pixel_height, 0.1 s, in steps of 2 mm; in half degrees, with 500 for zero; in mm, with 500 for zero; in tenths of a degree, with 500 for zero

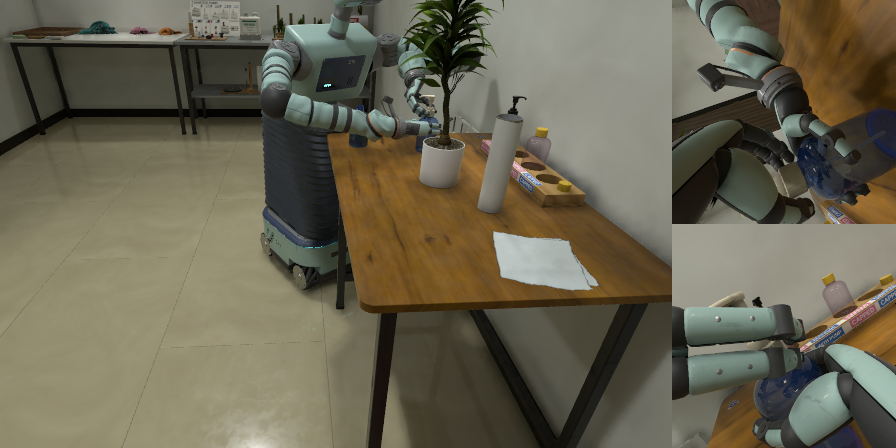R 300 378 1284, 56 21 80, 82 -1 -57, 34, tips 15 16 103, 19 63 103, 4 63 105. L 287 329 1268, 64 53 -56, 66 0 75, 38, tips 13 -14 104, 20 -65 105, 5 -65 105. Base. Camera 1180, 1 49 87, 100 -2 0

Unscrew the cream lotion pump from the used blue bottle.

R429127398501500500485t502543481i498474493m499483494 L428111426500500500492t500496500i500505500m500505500 B500500500
